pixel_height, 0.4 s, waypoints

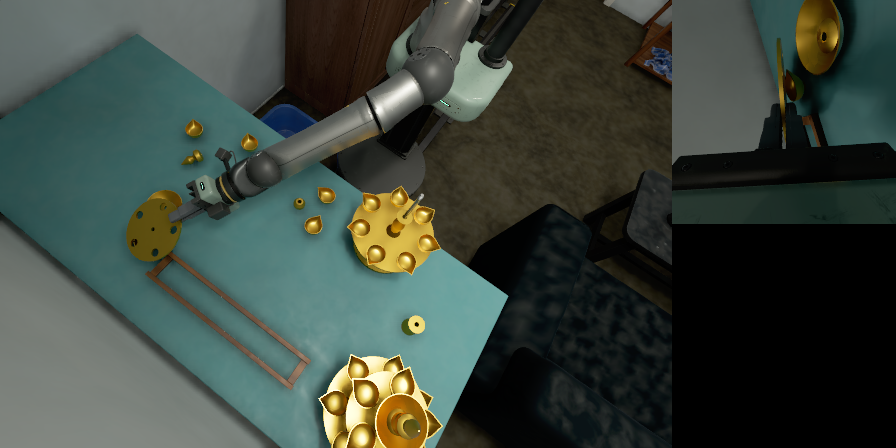R -238 731 304, -83 42 -36, 39 91 17, 4. Camera 808, 13 91 39, 99 -15 0

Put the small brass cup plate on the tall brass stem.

R182217064495501513496
